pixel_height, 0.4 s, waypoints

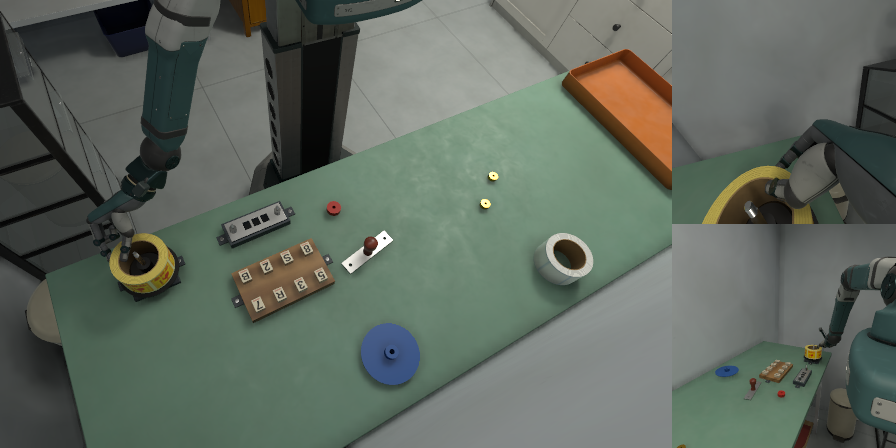R -392 805 331, 7 64 -77, -100 9 -2, 7, tips 16 27 124, 17 52 125, 7 46 63. Camera 890, 7 88 46, 100 -8 0

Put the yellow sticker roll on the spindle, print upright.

R114256077500500500493t506526491i504481491m500499500
